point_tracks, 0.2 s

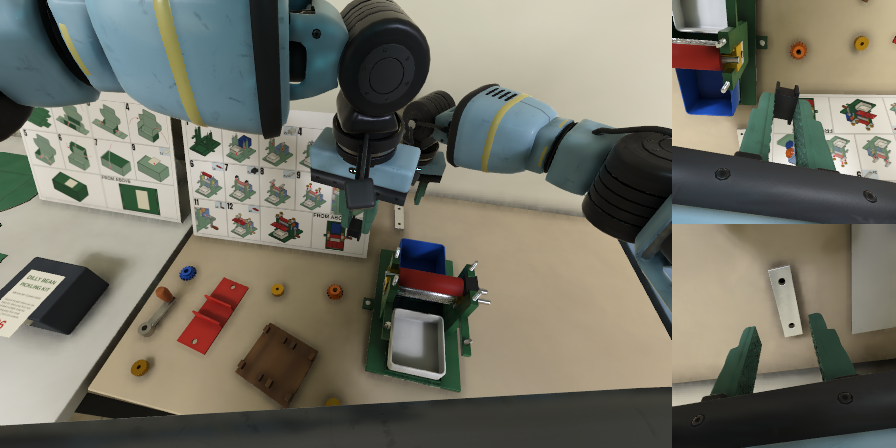R 165 -62 660, 0 63 77, -99 -10 8, 43. L 29 -5 388, -2 63 78, -93 -29 21, 18. Base. Head -3 50. Camera 1345, 0 -64 -77
0: (416.5, 155.1, 0.567)
1: (418.4, 198.0, 0.658)
2: (391.5, 195.6, 0.663)
10: (364.4, 147.0, 0.295)
11: (343.0, 215.7, 0.392)
12: (369.2, 223.5, 0.384)
base: (0.000, 0.000, 0.000)
head: (-0.050, 0.880)

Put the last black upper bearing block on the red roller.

0: (416.4, 155.3, 0.568)
1: (418.3, 198.2, 0.658)
2: (391.5, 195.8, 0.663)
10: (405.2, 171.0, 0.302)
11: (381.0, 235.0, 0.397)
12: (395.0, 238.3, 0.394)
